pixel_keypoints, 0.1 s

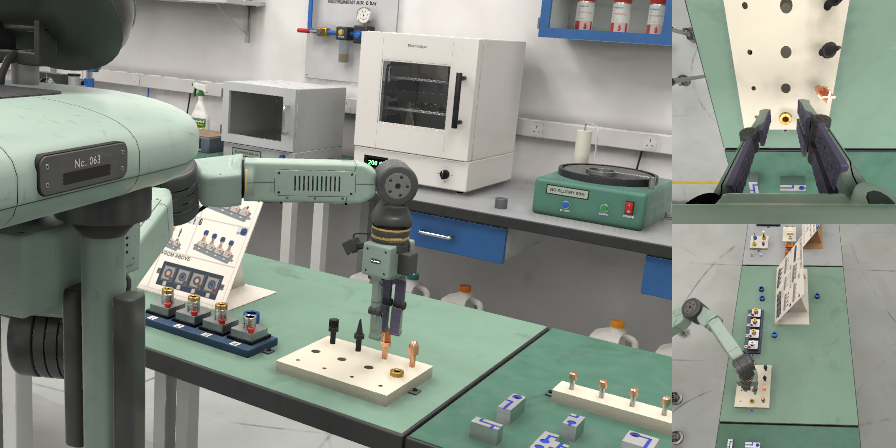R 78 171 1458, -7 97 22, 54 -14 83, 33. Base. Camera 584, 7 -97 -22

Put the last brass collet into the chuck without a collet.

R562577497548685497564673497 B500500500
